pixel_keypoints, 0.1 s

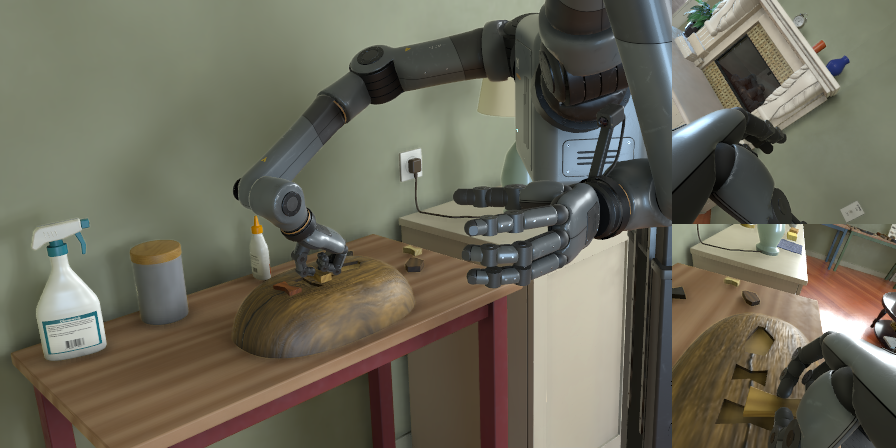R -34 96 1520, -12 83 55, 91 -13 39, 3, tips 17 31 108, 25 56 109, 6 45 66, -13 42 59. L 131 -6 765, -100 2 6, 5 -36 93, 96, tips 17 13 122, 29 -106 123, 6 -107 125, -18 -107 121. Base. Camera 649, -7 -95 -29

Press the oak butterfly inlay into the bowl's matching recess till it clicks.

R487497501477574502485572500t501505498i500496497m500500500r500500500 L760484500 B500500500
